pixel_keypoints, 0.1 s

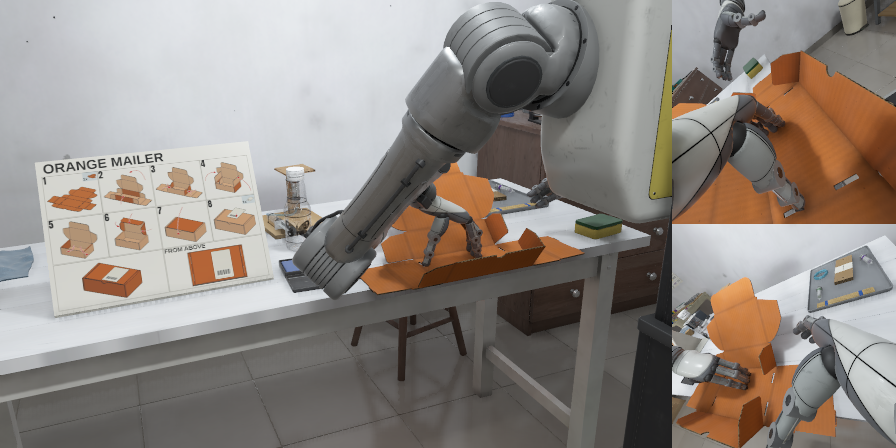R 479 -50 1335, -75 62 -24, -33 -4 94, 104, tips 6 -37 117, 25 140 114, 6 142 113, -11 142 110. L 250 70 1303, 6 94 34, -94 17 -31, 101, tips 9 8 134, 25 -110 136, 6 -110 135, -11 -110 131. Base. Camera 1263, -3 -95 -32

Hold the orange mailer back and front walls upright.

R750416501735465501697464501t500498498i500502498m500500500r500501499 L616474503588561500641547502t500498500i500500500m500494501 B500500500
